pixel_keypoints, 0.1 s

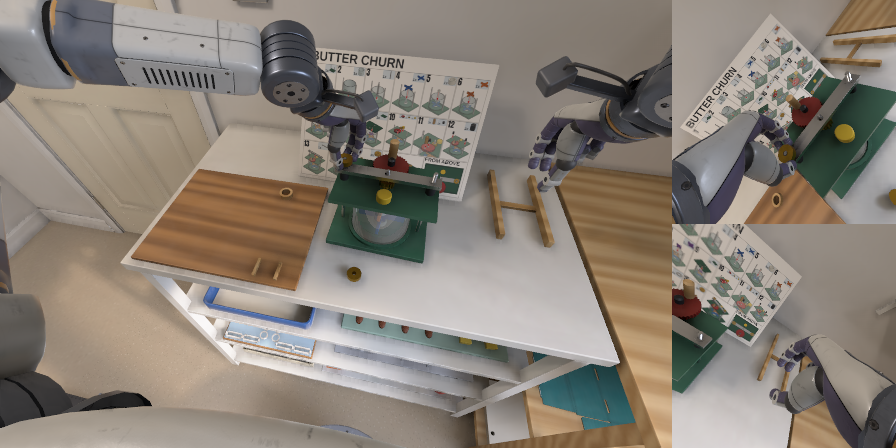R 317 -79 452, 0 64 77, 28 -74 61, 36, tips 15 22 124, 23 72 126, 6 72 125, -10 41 66, -21 39 59. L 17 -123 553, 0 64 77, -59 62 -51, 21, tips 15 -29 124, 24 -64 125, 6 -65 125, -10 -43 56, -22 -42 51. Base. Head 12 51. Camera 532, 0 -63 -77

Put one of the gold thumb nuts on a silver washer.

R759309499708442496702404502t500500500i500500500m500500500r500500500l500500499 L510309499503405510514398488t501483495i498509498m500509497r500500500l501500500 B500500500
